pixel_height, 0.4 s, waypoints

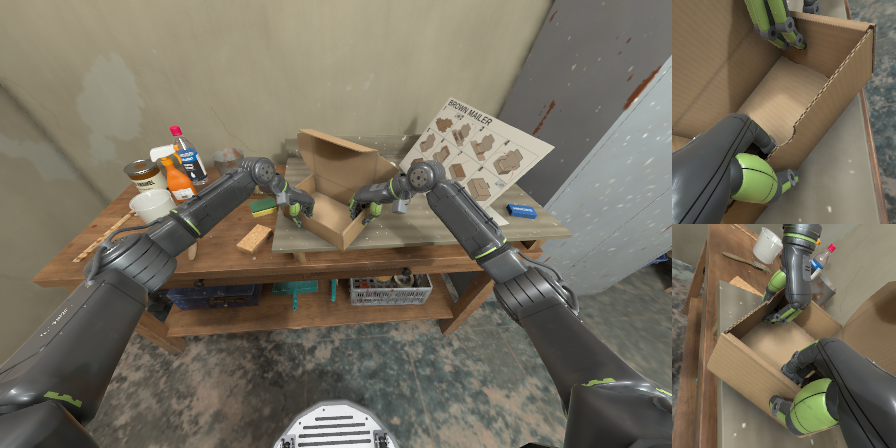R 76 444 476, -12 99 8, -87 -14 48, 13, tips 17 38 122, 21 67 126, 4 65 124, -12 63 121, -28 63 110. L -105 484 504, -7 100 -6, -83 -9 -55, 0, tips 18 -41 124, 17 -53 125, 4 -49 123, -12 -46 119, -28 -51 109. Base. Head -2 44. Camera 582, 0 70 72, 100 0 0

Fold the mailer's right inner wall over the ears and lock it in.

R363219137497501497488t502525487i500479493m501492498r500497499l500500500 L300227078498499504500t502467483i503517492m500505498r500499500l500500500 B500500500
